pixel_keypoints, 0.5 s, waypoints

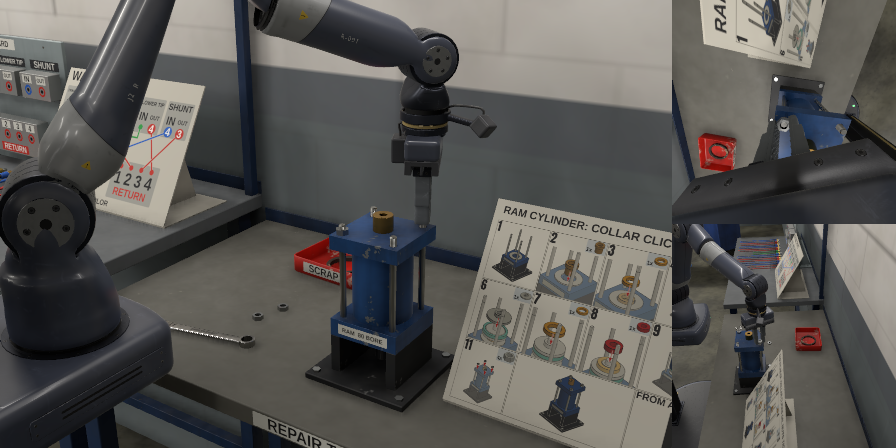R 125 -16 1176, 1 93 36, -17 36 -92, 17. Base. Camera 665, -2 -93 -36

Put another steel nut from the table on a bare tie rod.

R586365501588480499581491504 B500500500
